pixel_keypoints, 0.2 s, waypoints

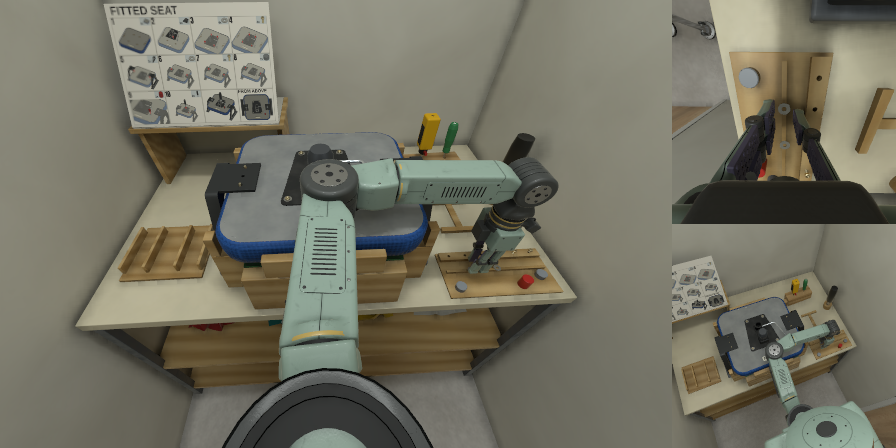R 348 93 675, 0 68 73, -6 -73 68, 23. Base. Head -4 47. Camera 1328, 0 -68 -73

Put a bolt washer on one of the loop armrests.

R657513518640570516634549516 B500500500
